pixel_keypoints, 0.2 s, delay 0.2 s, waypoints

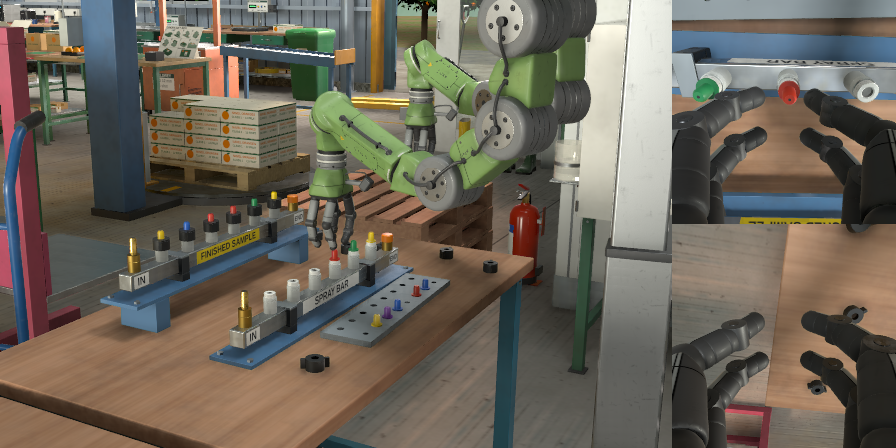R 208 -154 2268, 0 97 26, -35 24 -91, 28, tips 18 -22 147, 18 21 147, -18 21 147, -18 -21 147. L -10 31 1840, 0 97 25, -50 22 -84, 29, tips 18 22 146, 18 -23 147, -18 -22 147, -18 22 147. Base. Camera 633, 0 -97 -26

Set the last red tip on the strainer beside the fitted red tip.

R583335500586403501580409498t500500500i500500500m500500500r500500500 L545458511538547509550538512t500500500i500500500m500500500r500499499 B500500500
